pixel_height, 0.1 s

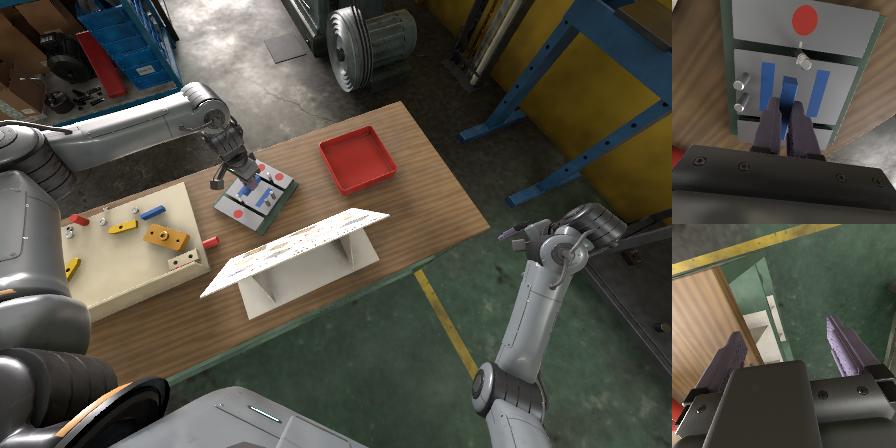R 475 650 168, 0 100 0, 36 0 -93, 94. L -261 679 396, 0 100 -1, -85 0 53, 13. Base. Camera 776, 0 93 36, 100 0 0

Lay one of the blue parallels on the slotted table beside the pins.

R516253126 L253186076501495500487 B500500500
